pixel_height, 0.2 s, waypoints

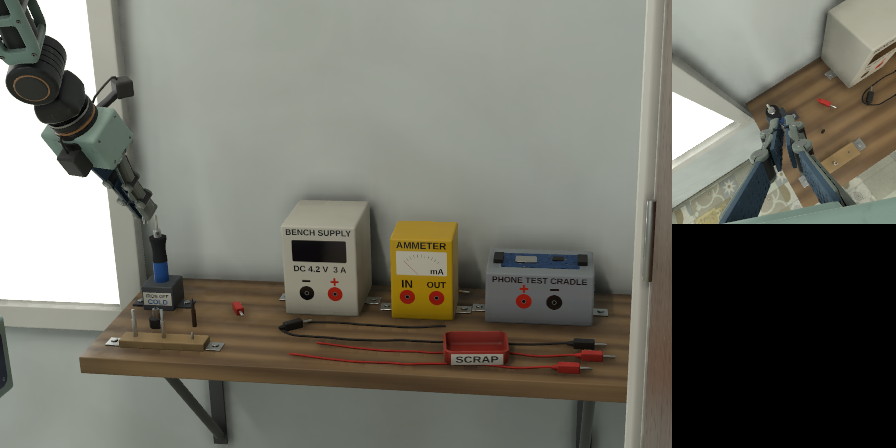R -299 484 1519, 30 81 50, 86 0 -51, 6. Base. Camera 664, -1 33 95, 100 4 0

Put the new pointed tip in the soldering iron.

R132195188500500500494 B500500500
